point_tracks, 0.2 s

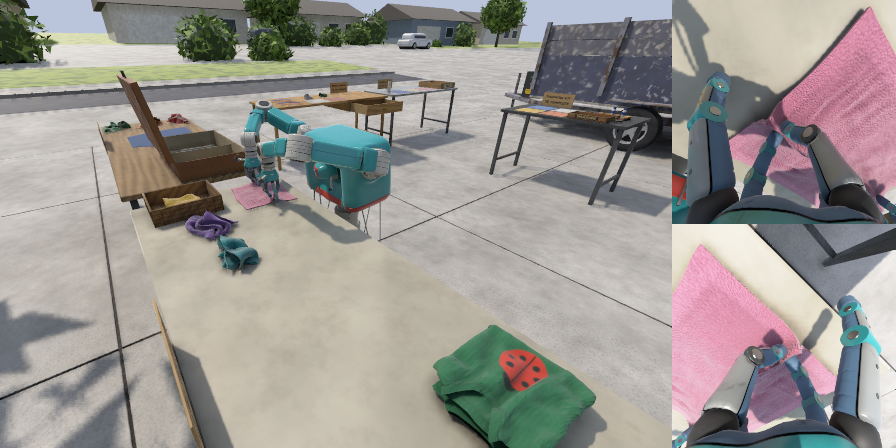R -425 -229 1660, 0 88 48, 86 -25 44, 2, tips 0 -5 123, 75 0 122, 0 10 123, -75 0 122. L -302 -136 1484, 0 87 49, -86 25 -44, 1, tips 0 4 124, 75 0 122, 0 -11 124, -76 0 122. Base. Camera 640, -1 -87 -49
0: (250.6, 156.7, 1.603)
1: (251.6, 179.5, 1.656)
2: (255.6, 178.7, 1.665)
3: (0.000, -0.005, 0.123)
4: (0.075, 0.000, 0.122)
5: (0.000, 0.010, 0.123)
6: (-0.075, 0.000, 0.122)
10: (267.7, 169.3, 1.425)
11: (268.2, 194.3, 1.479)
12: (272.5, 193.4, 1.488)
13: (0.000, 0.004, 0.124)
14: (0.075, 0.000, 0.122)
15: (0.000, -0.011, 0.124)
16: (-0.076, 0.000, 0.122)
base: (0.000, 0.000, 0.000)

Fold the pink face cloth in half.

0: (250.4, 152.0, 1.591)
1: (252.0, 175.0, 1.646)
2: (255.7, 174.2, 1.654)
3: (0.000, 0.011, 0.113)
5: (0.000, -0.013, 0.108)
10: (267.3, 163.9, 1.413)
11: (268.6, 189.3, 1.468)
12: (272.7, 188.3, 1.477)
13: (0.000, -0.015, 0.111)
14: (0.076, 0.000, 0.121)
15: (0.000, 0.015, 0.106)
16: (-0.075, 0.000, 0.122)
